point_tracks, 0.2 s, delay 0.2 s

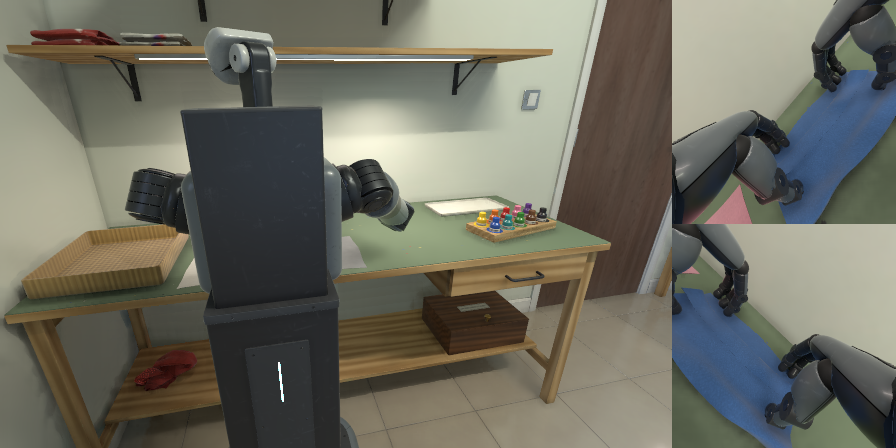R -32 -44 1441, 1 92 39, -35 -37 86, 50, tips 19 13 123, 26 79 125, 6 79 125, -15 77 122. L -199 -32 1418, 4 92 39, -15 39 -91, 51, tips 19 -12 123, 27 -80 125, 6 -80 125, -15 -78 121. Base. Camera 489, -2 -93 -36
0: (327.1, 186.3, 1.394)
1: (330.4, 215.7, 1.411)
2: (325.1, 210.2, 1.471)
3: (0.019, 0.013, 0.123)
4: (0.026, 0.079, 0.125)
5: (0.006, 0.079, 0.125)
6: (-0.015, 0.077, 0.122)
10: (285.8, 188.6, 1.371)
11: (286.3, 218.7, 1.385)
12: (290.8, 212.5, 1.450)
13: (0.019, -0.012, 0.123)
14: (0.027, -0.080, 0.125)
15: (0.006, -0.080, 0.125)
16: (-0.015, -0.078, 0.121)
base: (0.000, 0.000, 0.000)

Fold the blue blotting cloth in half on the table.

0: (327.1, 186.1, 1.409)
1: (331.5, 216.3, 1.412)
2: (324.2, 209.0, 1.497)
3: (0.016, -0.006, 0.122)
4: (0.027, 0.086, 0.125)
5: (0.006, 0.086, 0.125)
6: (-0.016, 0.087, 0.121)
10: (285.1, 188.4, 1.385)
11: (284.3, 219.6, 1.384)
12: (290.8, 211.1, 1.477)
13: (0.017, 0.010, 0.120)
14: (0.027, -0.088, 0.125)
15: (0.006, -0.089, 0.125)
16: (-0.016, -0.089, 0.121)
